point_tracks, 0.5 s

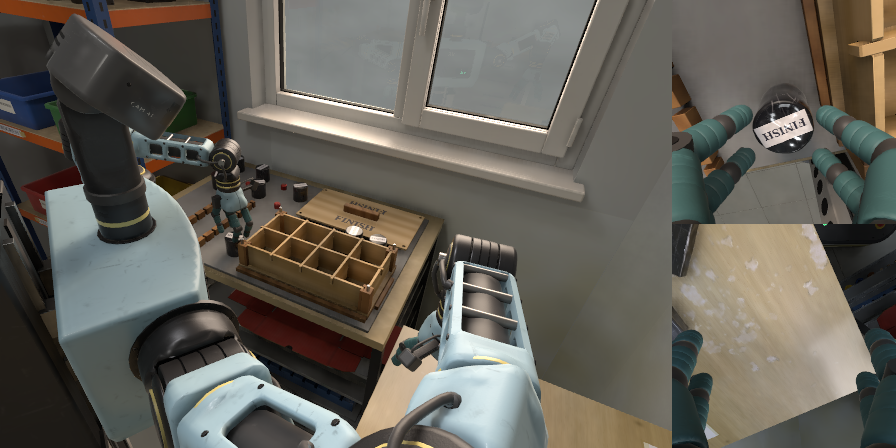R 146 233 555, -6 83 56, -55 -49 67, 112, tips 19 -66 131, 19 66 131, -19 66 131, -19 -66 131. L -279 18 1052, -6 83 56, 75 41 -52, 44, tips 19 30 131, 19 -30 131, -19 -31 131, -19 31 131. Base. Camera 700, 6 -83 -56
0: (456.0, 328.3, 0.488)
1: (472.8, 423.3, 0.510)
2: (405.6, 351.9, 0.599)
3: (0.019, -0.066, 0.131)
4: (0.019, 0.066, 0.131)
5: (-0.019, 0.066, 0.131)
6: (-0.019, -0.066, 0.131)
10: (228.4, 191.1, 0.985)
11: (239.9, 234.6, 1.035)
12: (225.5, 224.8, 1.069)
13: (0.019, 0.030, 0.131)
14: (0.019, -0.030, 0.131)
15: (-0.019, -0.031, 0.131)
16: (-0.019, 0.031, 0.131)
base: (0.000, 0.000, 0.000)

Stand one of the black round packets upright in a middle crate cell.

0: (456.0, 328.4, 0.488)
1: (472.9, 423.4, 0.510)
2: (405.6, 352.0, 0.599)
10: (228.9, 196.4, 0.993)
11: (240.3, 239.3, 1.043)
12: (226.0, 229.4, 1.077)
